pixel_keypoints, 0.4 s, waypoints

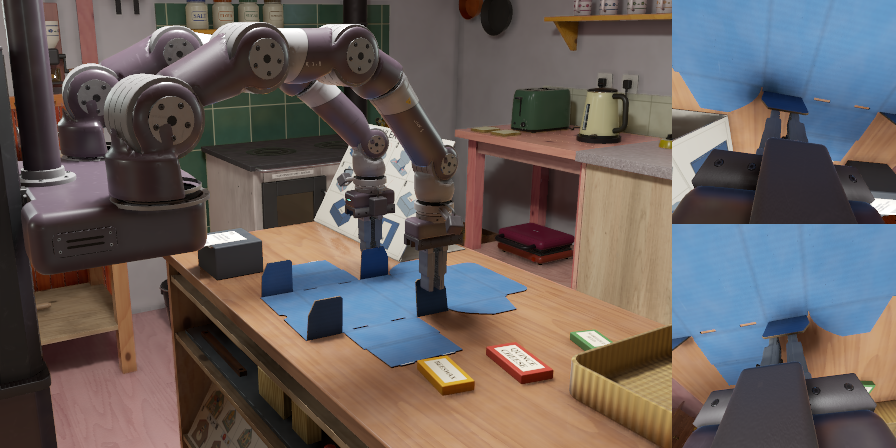R 176 106 1297, 2 96 26, 90 -13 42, 12. L 73 48 1509, 2 96 27, -90 13 -42, 13. Base. Camera 516, -1 -96 -26

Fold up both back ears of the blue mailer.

R584506533575599532590595532 L542477482535562482549558482 B500500500
